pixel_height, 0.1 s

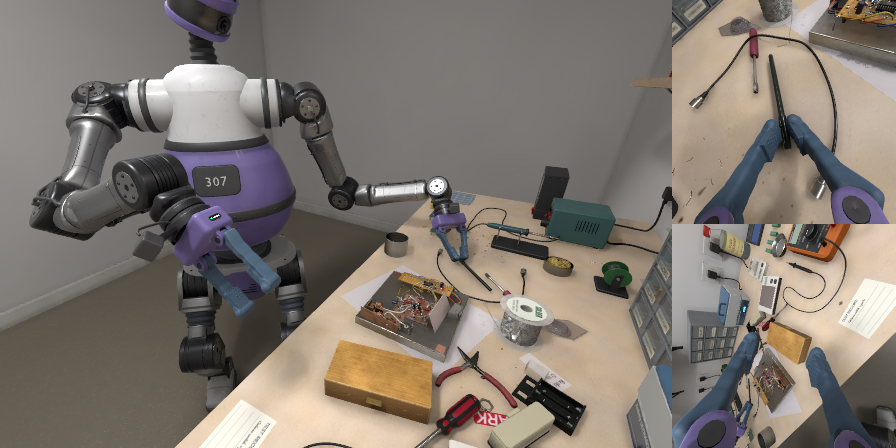R -114 258 329, 68 65 -34, -61 76 23, 60. L 342 441 720, 14 68 -72, -98 0 -20, 9. Camera 466, 0 43 90, 100 1 0

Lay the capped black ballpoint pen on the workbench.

R252292208 L458257017500500500491
